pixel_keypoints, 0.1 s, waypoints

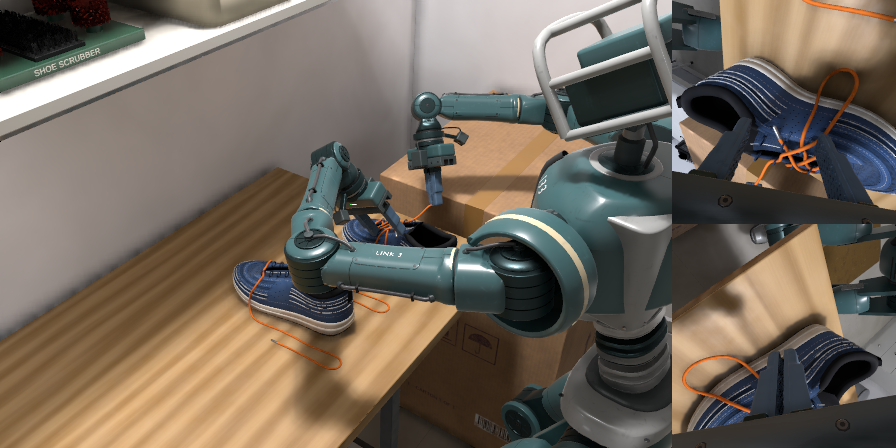R 224 -54 1470, 11 99 5, 55 -2 -83, 3. L 106 10 1375, 56 64 53, -71 3 71, 62. Base. Camera 919, -3 -82 -57

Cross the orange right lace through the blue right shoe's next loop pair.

R592383500595463498600462502 L519451499542508490558507510 B501500500
